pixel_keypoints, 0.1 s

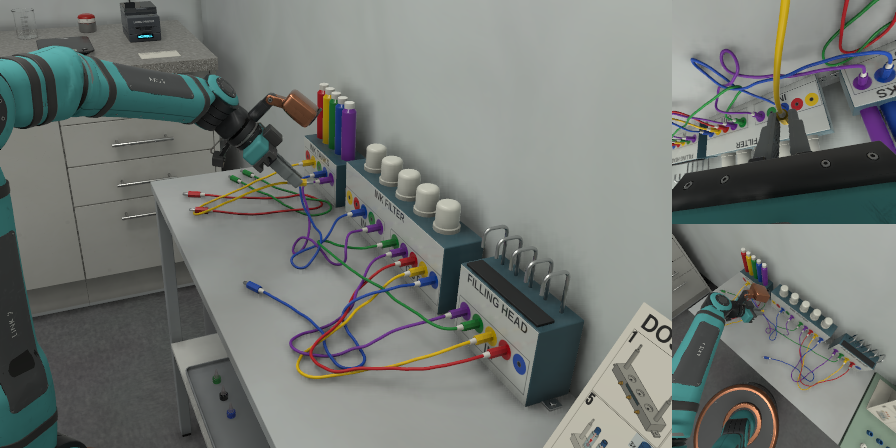R -82 -91 1419, 69 61 39, -9 -46 89, 13. Camera 710, 2 -89 -46

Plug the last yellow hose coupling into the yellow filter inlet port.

R429386509472441525468435516
